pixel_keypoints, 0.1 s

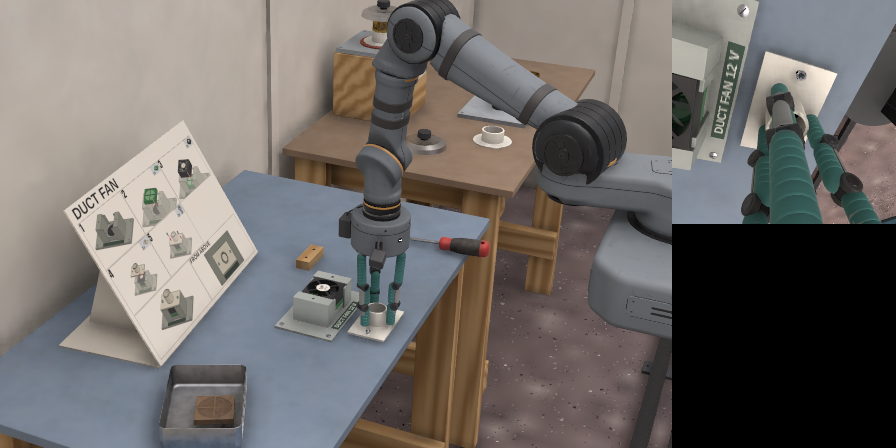R 72 158 1786, -2 89 46, 79 -26 55, 36. Base. Camera 1792, 2 -89 -45

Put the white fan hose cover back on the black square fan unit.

R540527496526622497547610494 B500500500
